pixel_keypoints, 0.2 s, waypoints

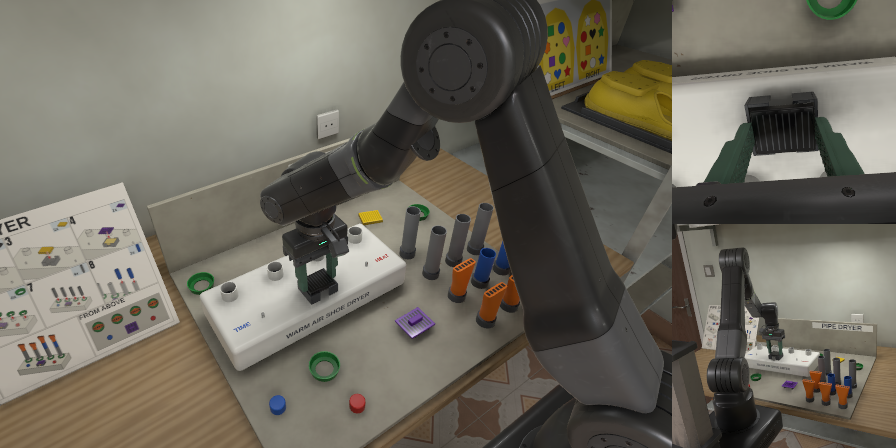R -36 103 859, 0 78 63, -83 35 -43, 53. Base. Camera 743, 0 -77 -63

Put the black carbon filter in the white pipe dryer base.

R478507501499565504461592497 B500500500
